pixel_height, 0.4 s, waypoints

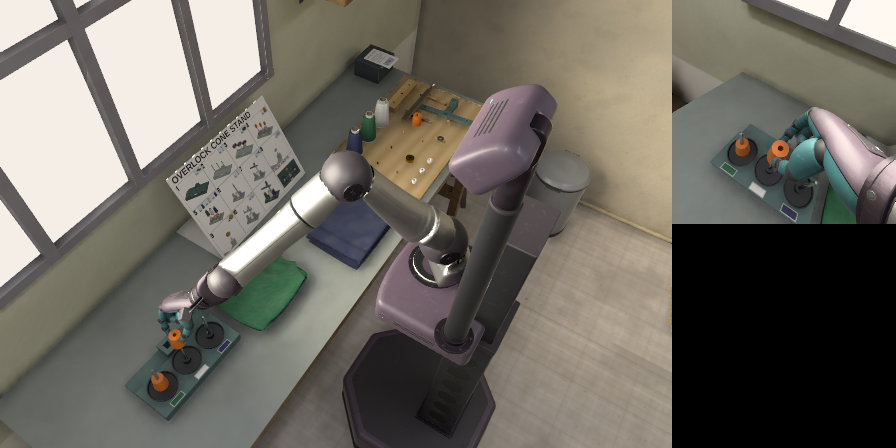R -369 1186 580, -16 93 -34, -91 0 42, 14, tips 15 27 124, 15 66 125, 6 45 63, -10 42 56, -22 42 51. Base. Camera 1363, 1 79 61, 100 -1 0

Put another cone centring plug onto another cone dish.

R175334168500500500486t501512497i502489497m500499500r500499501l500500500 B500500500
